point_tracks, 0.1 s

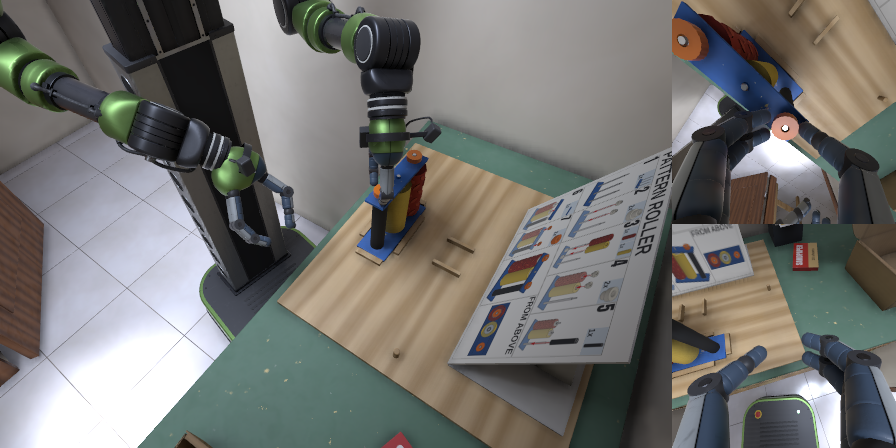R -104 9 659, 50 84 21, -74 54 -40, 38, tips 0 -28 146, 12 27 147, -12 27 146. L 82 -65 687, 3 61 79, 3 79 -61, 30, tips 0 24 144, 12 -22 146, -12 -22 146. Base. Camera 687, -4 -62 -78
0: (235.6, 167.4, 0.634)
1: (287.8, 219.2, 0.670)
2: (260.7, 237.6, 0.647)
3: (0.000, -0.028, 0.146)
4: (0.012, 0.027, 0.147)
5: (-0.012, 0.027, 0.146)
10: (385.7, 133.6, 0.593)
11: (382.3, 197.2, 0.672)
12: (379.4, 177.0, 0.703)
13: (0.000, 0.024, 0.144)
14: (0.012, -0.022, 0.146)
15: (-0.012, -0.022, 0.146)
base: (0.000, 0.000, 0.000)

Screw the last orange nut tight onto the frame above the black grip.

0: (235.7, 167.4, 0.634)
1: (287.9, 219.2, 0.670)
2: (260.9, 237.6, 0.647)
5: (-0.012, 0.027, 0.147)
10: (385.7, 133.3, 0.592)
11: (382.9, 191.7, 0.679)
12: (379.6, 183.3, 0.693)
13: (0.000, 0.006, 0.137)
14: (0.012, -0.006, 0.141)
15: (-0.012, -0.005, 0.141)
